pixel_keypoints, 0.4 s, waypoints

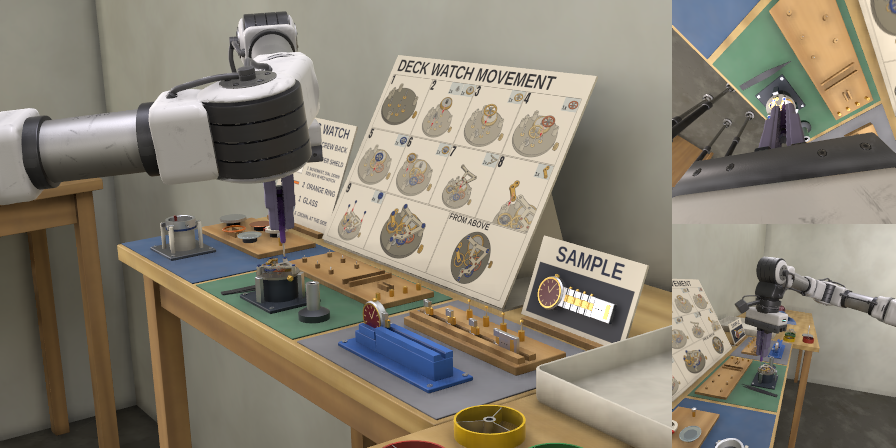R -69 -6 1410, 6 96 25, 99 -9 10, 8. Base. Camera 1281, -5 -97 -25

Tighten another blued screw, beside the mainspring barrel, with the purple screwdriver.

R437356501437497499453494502
